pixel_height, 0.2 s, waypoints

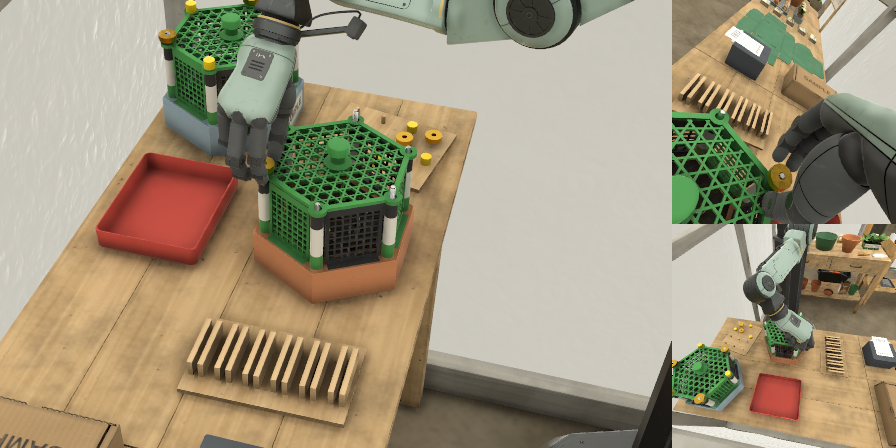R -76 851 1083, -1 100 -1, -45 -1 -90, 35, tips 19 29 148, 31 83 150, 8 83 150, -13 49 80. Camera 1038, 2 67 75, 100 -3 0

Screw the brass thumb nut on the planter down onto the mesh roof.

R263159187500487500499t500500500i500500500m500501500r500500500
